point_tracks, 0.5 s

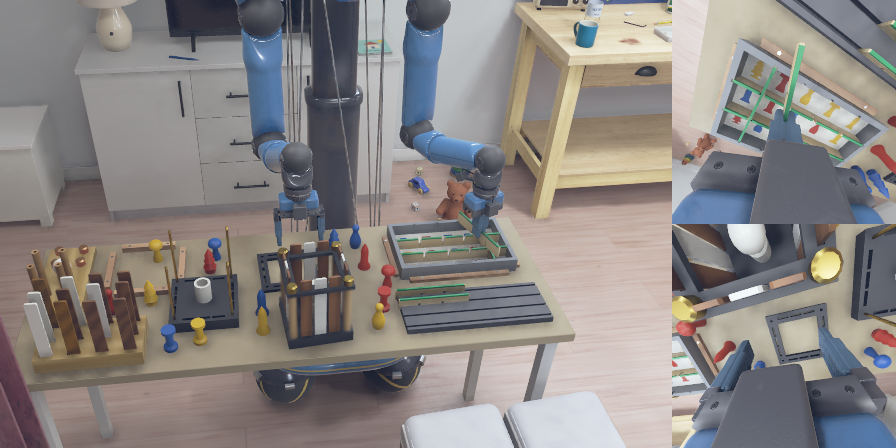R -91 35 1749, 1 86 51, -99 8 -11, 94. L 387 19 1877, -1 81 59, -90 25 -37, 4. Base. Camera 1226, 1 -81 -59
0: (297.1, 195.0, 1.688)
1: (321.5, 235.0, 1.756)
2: (276.6, 238.8, 1.743)
10: (483.8, 193.2, 1.806)
11: (474.1, 231.2, 1.873)
12: (481.3, 228.9, 1.881)
base: (0.000, 0.000, 0.000)

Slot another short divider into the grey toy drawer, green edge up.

10: (474.3, 189.4, 1.847)
11: (465.1, 225.9, 1.916)
12: (472.0, 225.3, 1.919)
